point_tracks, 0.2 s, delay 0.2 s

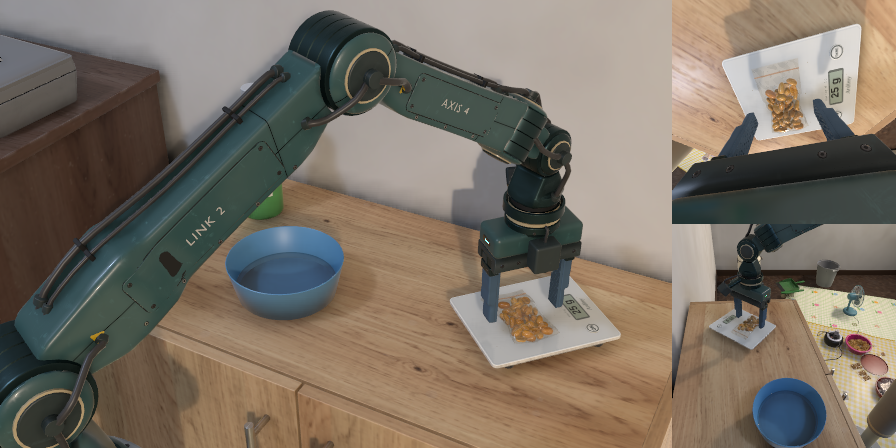R 231 97 1096, 3 83 55, 96 -19 22, 78. Camera 1546, -3 -84 -55
0: (530.9, 220.5, 1.030)
1: (485.8, 310.2, 1.085)
2: (558.4, 293.7, 1.107)

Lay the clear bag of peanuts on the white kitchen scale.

0: (524.0, 175.3, 0.984)
1: (477.3, 271.4, 1.039)
2: (553.1, 255.0, 1.061)
